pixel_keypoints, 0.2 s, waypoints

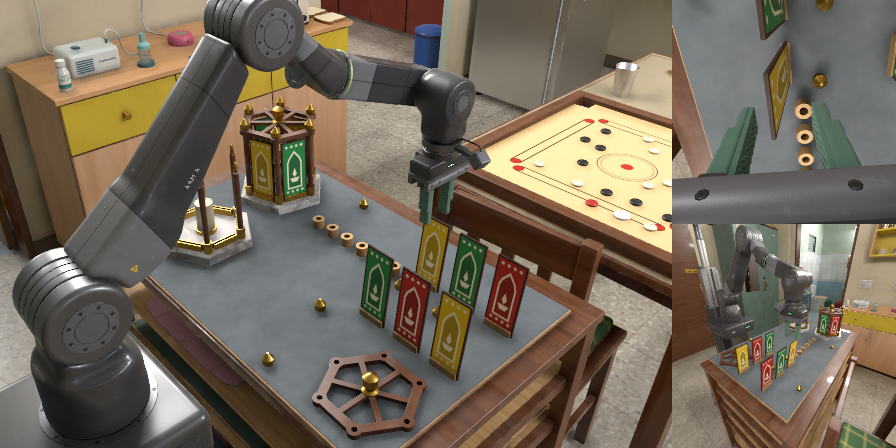R 180 -22 1211, 0 83 56, -74 37 -56, 42. Base. Camera 830, 0 -83 -55

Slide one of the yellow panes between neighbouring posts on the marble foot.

R603409510 B500500500
